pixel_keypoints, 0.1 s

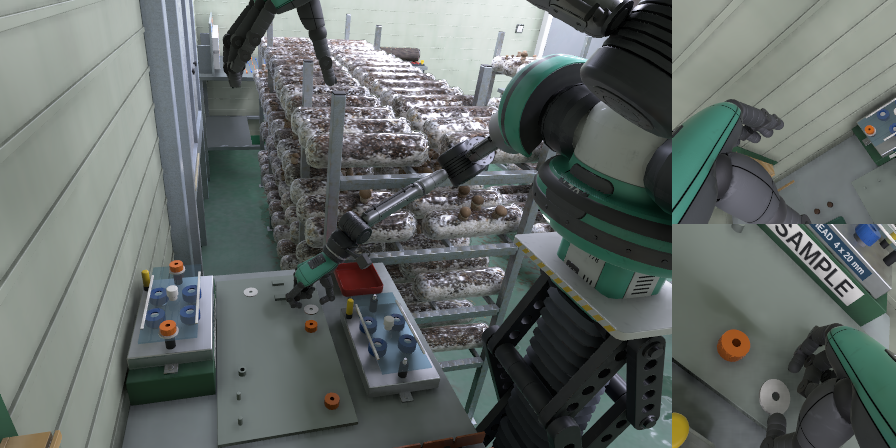R -61 198 1083, -7 88 47, -93 11 -34, 27, tips 16 18 107, 16 76 108, 6 44 75, -10 40 66, -21 39 60. L -65 -184 558, -6 87 48, 97 -5 22, 96, tips 15 12 123, 21 -106 124, 4 -106 125, -13 -107 122, -28 -104 102. Base. Camera 720, 6 -87 -48

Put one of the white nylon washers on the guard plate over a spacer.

R476561502t500500500i500500500m500500500r500500500l499500500 L448125500 B500500500
